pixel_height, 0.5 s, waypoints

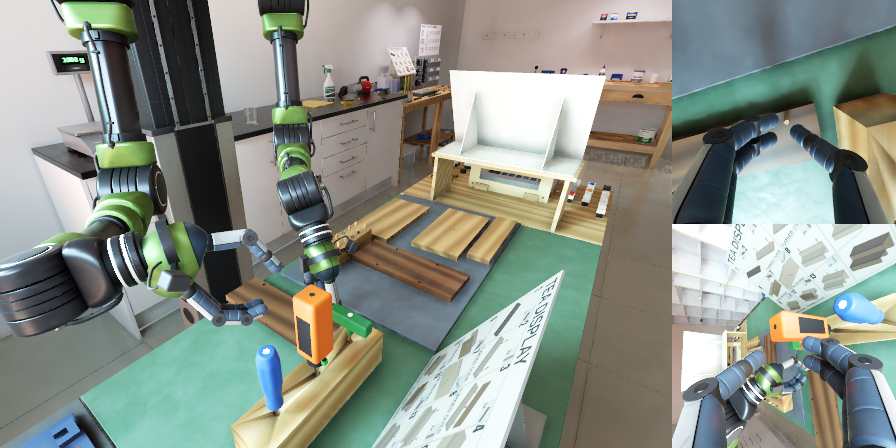R -100 288 378, 82 53 22, -39 80 -46, 41, tips 0 -30 145, 12 28 147, -12 28 147. L -29 479 561, 2 100 2, 50 0 -87, 13, tips 0 15 146, 12 -14 146, -12 -14 146. Base. Camera 534, -1 46 89, 100 1 0

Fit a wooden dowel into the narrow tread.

R262285246500500500501t500500500i500500500m500500500 L322297062484500495501t500500500i500500501m500500501 B500501500
